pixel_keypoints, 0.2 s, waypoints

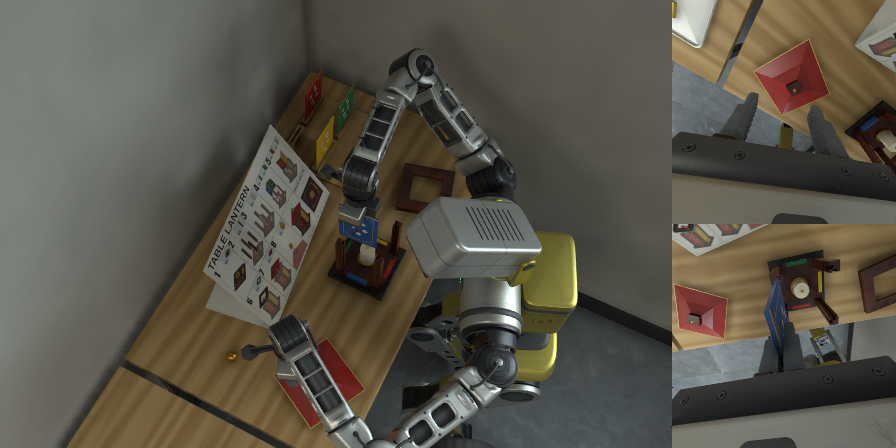R 50 -6 1746, 1 45 89, 41 -81 41, 2. L -89 305 1664, 1 46 89, 9 -89 46, 60. Base. Camera 1856, -1 -46 -89

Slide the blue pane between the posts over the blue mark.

R524468507521511507524503505 L454684500 B500500500
